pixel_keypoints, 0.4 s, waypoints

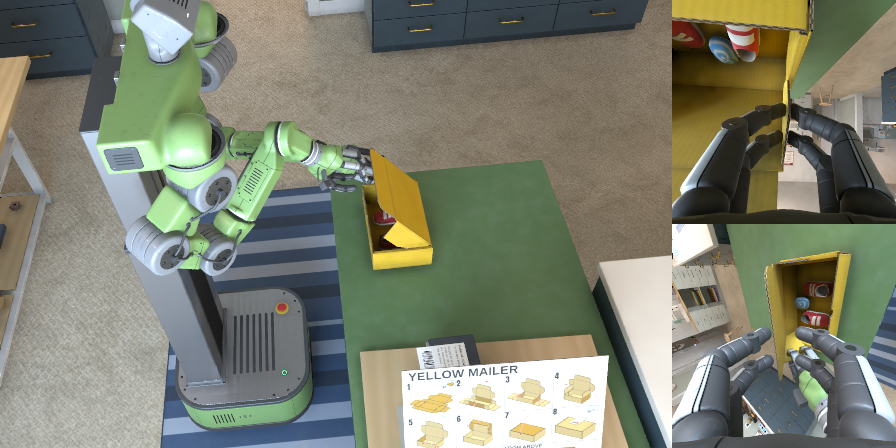R 53 -119 1739, 71 31 63, -70 46 55, 26, tips 19 -21 147, 18 21 147, -18 21 146, -18 -21 147. L 131 -151 1923, 88 21 42, -13 -75 65, 0, tips 18 10 146, 18 -4 146, -18 -7 146, -18 8 146. Base. Camera 2350, -5 -63 -78

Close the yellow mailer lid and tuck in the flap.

R491387515532410509519425509i500500500m500500500r500500500 L508403501545415501546422501t500490495i500512494m500510496r500490496 B500500500
